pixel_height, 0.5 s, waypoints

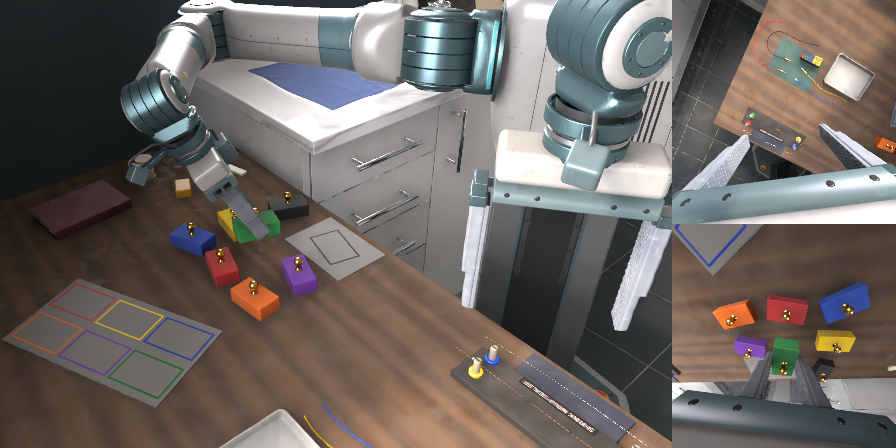R -133 564 805, 42 89 19, -40 0 92, 40. L 196 397 431, 0 100 0, -97 0 23, 128. Camera 643, 0 58 82, 100 1 0

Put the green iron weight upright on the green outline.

R177278100500565499482 L543302246
